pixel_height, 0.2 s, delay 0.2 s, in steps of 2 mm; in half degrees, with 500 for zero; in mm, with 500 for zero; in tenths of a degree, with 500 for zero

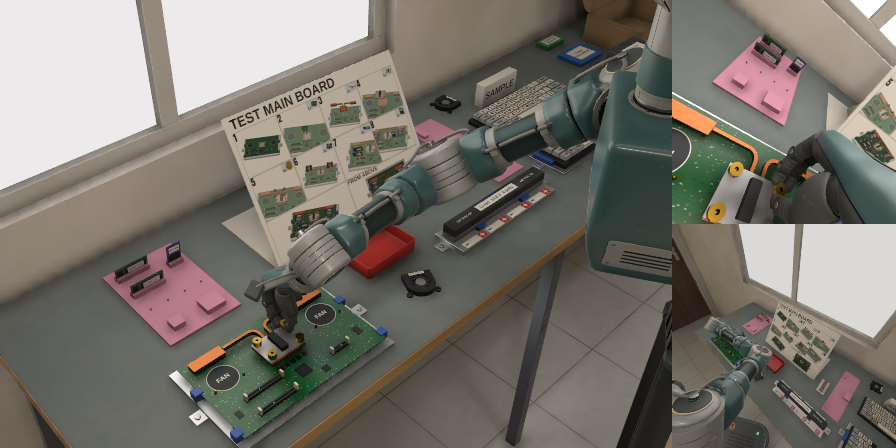R -88 953 924, 5 100 -7, -57 8 82, 6, tips 14 35 124, 23 57 124, 6 57 124, -10 43 56, -22 42 51. Base. Camera 1802, 0 63 78, 100 0 0

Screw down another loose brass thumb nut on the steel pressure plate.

R282319426500474500503t500499500i500501500m500502500r500500500l500500500 B500500500
